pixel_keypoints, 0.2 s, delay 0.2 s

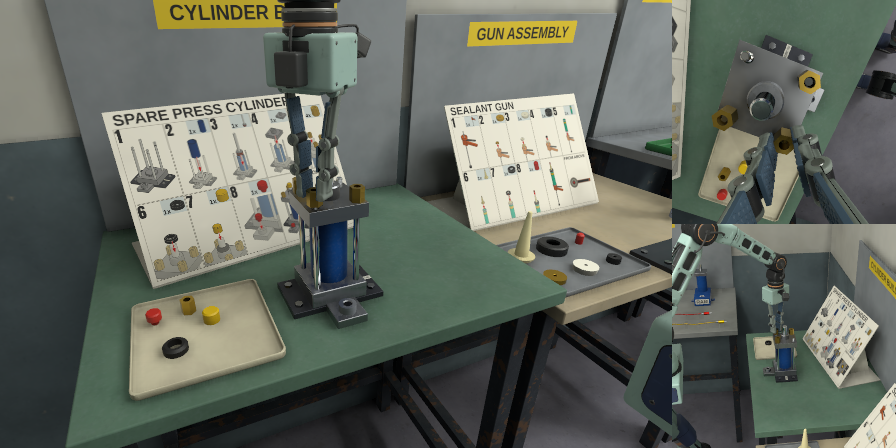R -29 -56 564, 0 90 44, 86 22 -46, 18. Base. Camera 400, -1 -90 -44

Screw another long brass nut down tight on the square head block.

R475297499476431509479443490 B500500500
